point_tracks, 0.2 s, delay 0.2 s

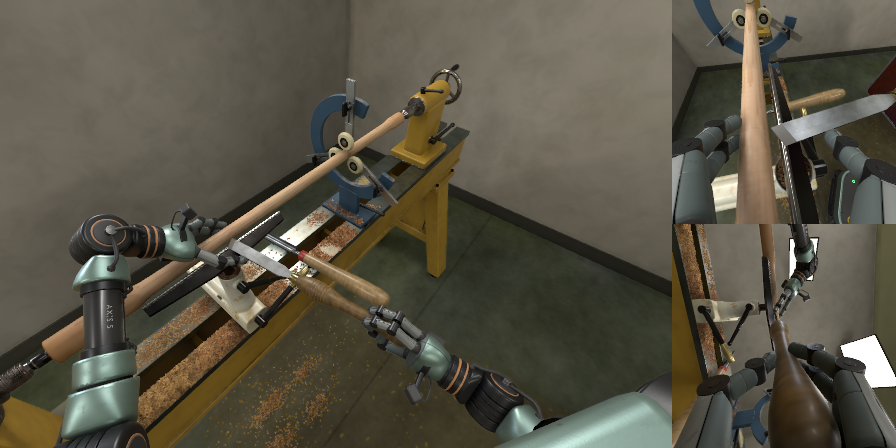R 65 182 580, -84 -48 27, 13 -65 -75, 12, tips 0 -15 143, 12 12 144, -12 16 146. L -237 44 686, 60 7 80, 61 60 -51, 90, tips 0 54 145, 12 -53 147, -12 -53 147. Base. Head -17 46. Camera 1659, 0 -70 -72
0: (428.9, 358.5, 0.548)
1: (368.0, 323.8, 0.592)
2: (371.7, 316.7, 0.568)
3: (0.000, -0.015, 0.143)
4: (0.012, 0.012, 0.144)
5: (-0.012, 0.016, 0.146)
10: (172.5, 241.6, 0.591)
11: (239.0, 259.3, 0.658)
12: (217.5, 227.5, 0.714)
13: (0.000, 0.054, 0.145)
14: (0.012, -0.053, 0.147)
15: (-0.012, -0.053, 0.147)
base: (0.000, 0.000, 0.000)
head: (-0.299, 0.801)

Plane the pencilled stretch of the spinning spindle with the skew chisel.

0: (428.8, 358.2, 0.548)
1: (368.6, 322.3, 0.588)
2: (370.9, 317.8, 0.573)
3: (0.000, 0.006, 0.133)
4: (0.012, -0.002, 0.138)
5: (-0.012, -0.003, 0.138)
10: (173.5, 242.5, 0.593)
11: (238.3, 258.2, 0.662)
12: (219.9, 230.9, 0.712)
14: (0.012, -0.049, 0.147)
15: (-0.012, -0.047, 0.147)
